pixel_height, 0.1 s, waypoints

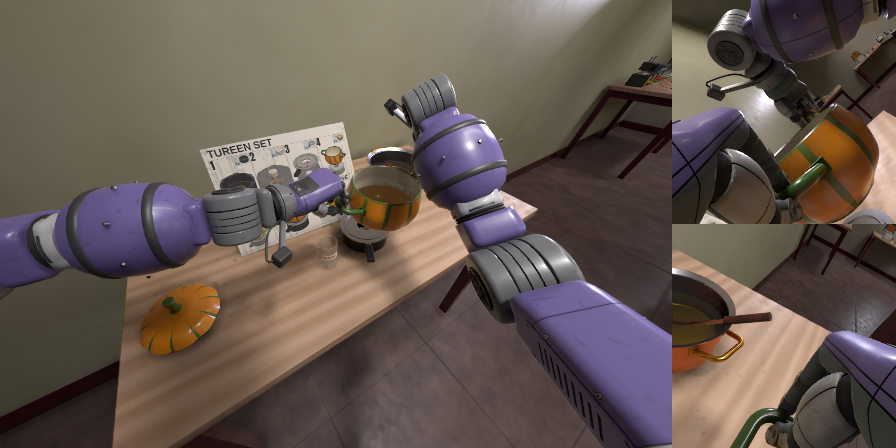R 213 297 497, -10 99 13, 85 2 52, 0, tips 16 38 124, 17 53 125, 7 45 63, -10 43 56. L 10 291 373, 37 76 53, -67 62 -41, 0, tips 16 -38 124, 17 -52 125, 6 -45 63, -10 -43 56. Base. Head 5 43. Camera 506, 0 68 74, 100 0 0

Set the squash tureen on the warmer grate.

R420176212500501500500t503525489i504478489m500500500r500499501 L339204217500501500500t503476489i504523489m500500500r500500500 B500500500 E502500
